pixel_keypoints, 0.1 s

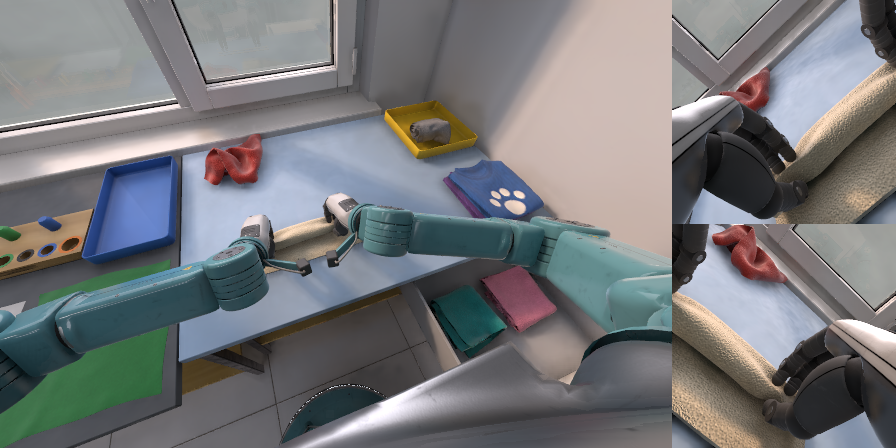R -2 5 572, -13 42 90, -38 -86 34, 16, tips 16 37 123, 21 68 124, 4 68 124. L -148 48 542, -1 39 92, 29 88 -37, 20, tips 15 -32 123, 21 -68 125, 4 -66 125. Base. Head -20 54. Camera 1204, 0 -58 -81

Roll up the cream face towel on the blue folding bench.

R505458507501511499496495499t500499500i500499500m500498500 L417495505435541498433522496t501494498i500503499m500502499
